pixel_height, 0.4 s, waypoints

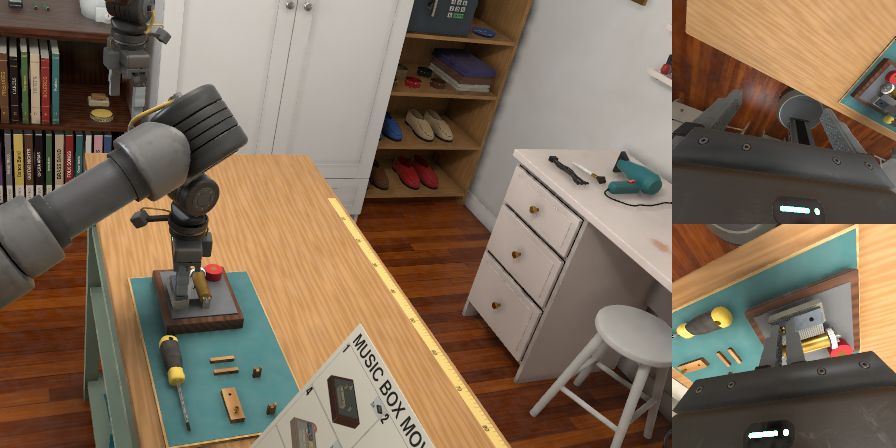R -126 832 1083, 1 100 0, -23 0 97, 8. L -321 632 1413, 0 100 0, 59 0 -81, 110. Base. Camera 910, 10 51 86, 98 -20 0

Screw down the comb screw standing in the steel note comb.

R180285078501609501492 L124100278 B500500500
